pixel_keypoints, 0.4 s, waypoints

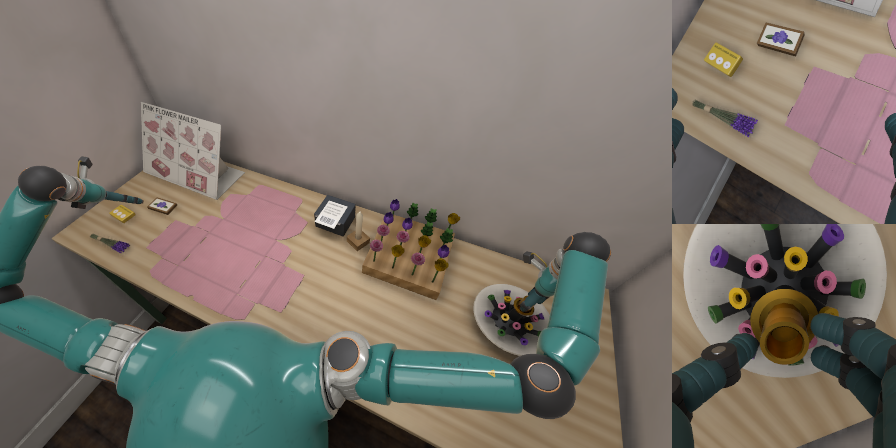R 508 202 799, 1 64 77, 83 -44 36, 34, tips 0 -26 145, 12 25 147, -12 25 146. L -635 -77 858, -16 3 99, 98 15 15, 126, tips 0 75 145, 12 -74 147, -12 -74 147. Base. Camera 898, -2 -64 -76

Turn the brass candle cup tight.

R717579501698630488689598513i500501500m500499500 L246448500302464500245451500 B500500500
